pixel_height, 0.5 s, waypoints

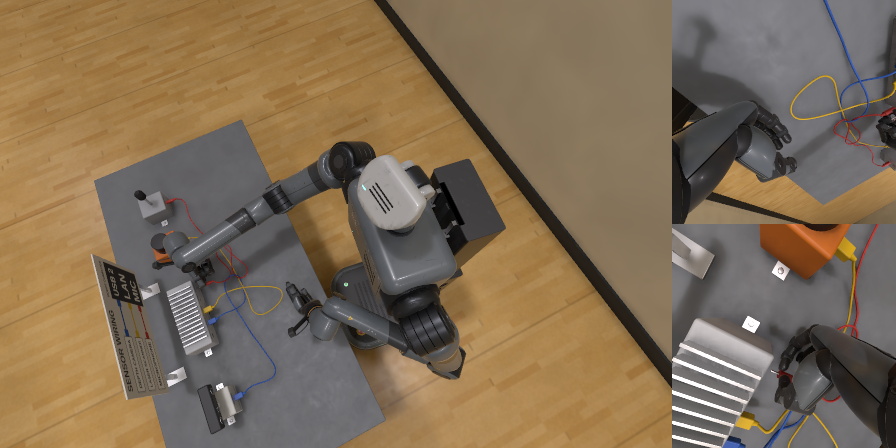R -507 1245 257, 27 64 -72, -15 76 63, 0, tips 16 33 108, 25 54 110, 6 45 63, -14 43 56. L -196 1185 230, -58 11 80, -2 -99 12, 22, tips 17 -28 123, 25 -66 125, 6 -66 125, -13 -41 66. Base. Camera 1287, -3 93 36, 100 4 0

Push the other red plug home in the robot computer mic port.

R201285042502501495499t504511495i499490493m500499500r500500500 L289287102500500500501t500500500i500499500m500500500r500500500 B500500500
